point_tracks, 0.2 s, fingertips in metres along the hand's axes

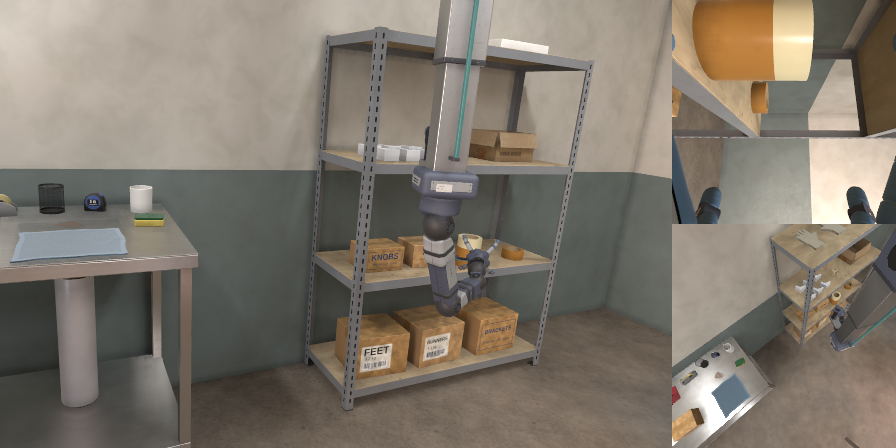R 636 135 2256, 29 -20 93, 73 -59 -35, 150, tips 0 -100 138, 99 0 138, 0 99 138, -100 0 138. Base. Camera 1326, 7 -97 -24
0: (476.8, 260.6, 2.144)
1: (462.1, 263.9, 2.286)
2: (493.6, 242.3, 2.226)
3 thumb: (0.000, -0.100, 0.138)
4 index: (0.099, 0.000, 0.138)
5 middle: (0.000, 0.099, 0.138)
6 ring: (-0.100, 0.000, 0.138)
base: (0.000, 0.000, 0.000)

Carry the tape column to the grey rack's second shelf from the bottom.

done
